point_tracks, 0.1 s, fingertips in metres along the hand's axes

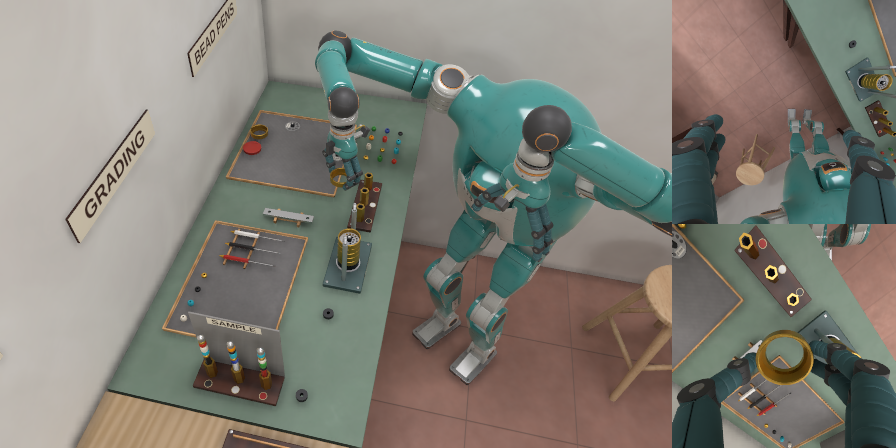R 12 -126 1460, -2 66 75, 64 59 -50, 52, tips 0 -35 146, 12 35 146, -12 34 147. L 323 6 1036, -2 66 75, -65 -58 49, 126, tips 0 75 145, 12 -74 147, -12 -74 147. Base. Camera 1222, 2 -66 -75
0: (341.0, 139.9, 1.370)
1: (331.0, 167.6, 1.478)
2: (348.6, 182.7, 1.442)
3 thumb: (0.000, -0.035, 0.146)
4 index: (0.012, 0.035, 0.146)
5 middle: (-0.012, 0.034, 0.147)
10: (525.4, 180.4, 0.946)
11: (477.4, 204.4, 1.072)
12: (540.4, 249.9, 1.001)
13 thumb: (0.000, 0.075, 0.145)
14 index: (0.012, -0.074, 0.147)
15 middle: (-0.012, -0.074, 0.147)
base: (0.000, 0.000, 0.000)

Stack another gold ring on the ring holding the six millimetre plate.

0: (344.8, 149.9, 1.328)
1: (336.2, 179.4, 1.433)
2: (350.7, 191.8, 1.404)
3 thumb: (0.000, -0.024, 0.144)
4 index: (0.012, 0.025, 0.145)
5 middle: (-0.012, 0.026, 0.146)
10: (525.8, 179.8, 0.945)
11: (477.6, 203.8, 1.072)
12: (540.7, 249.4, 1.000)
